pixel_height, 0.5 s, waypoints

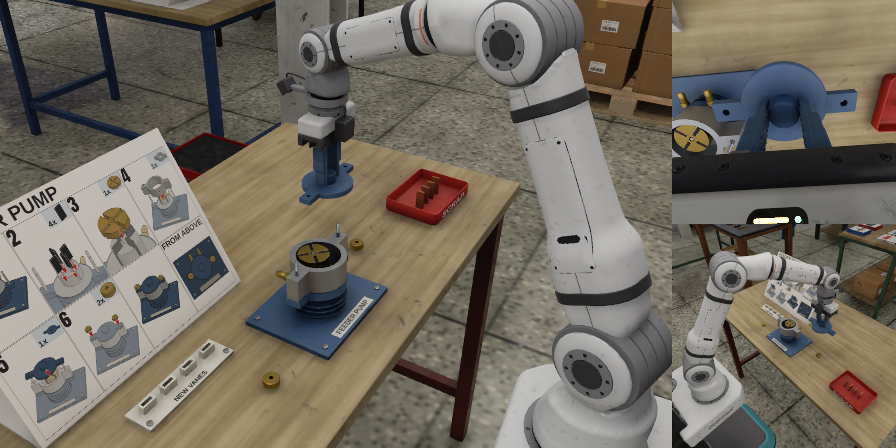R -13 556 1018, 0 100 0, 52 0 86, 30. Camera 725, 0 55 84, 100 0 0

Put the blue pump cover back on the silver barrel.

R317204189499500500470
